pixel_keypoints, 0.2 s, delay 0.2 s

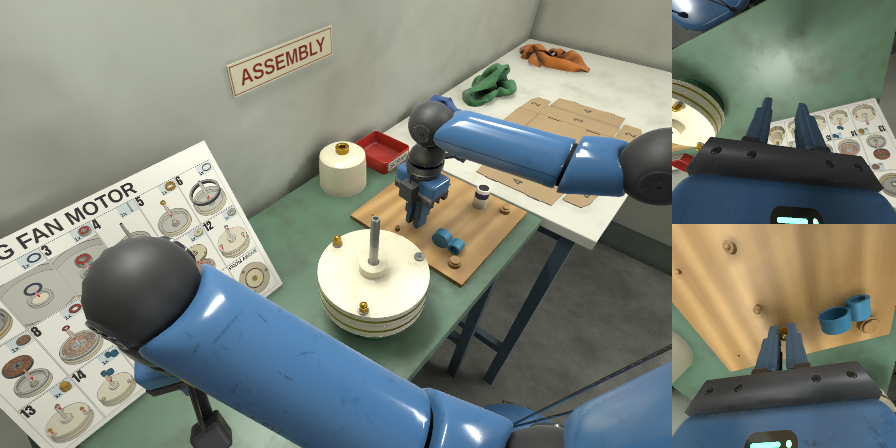R 168 -12 820, 3 70 71, 62 54 -57, 12. L -135 180 452, -1 60 80, -96 22 -17, 34. Base. Camera 618, -3 -71 -71

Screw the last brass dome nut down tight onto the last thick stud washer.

R591415401579487406589493417 L353676498 B500500500
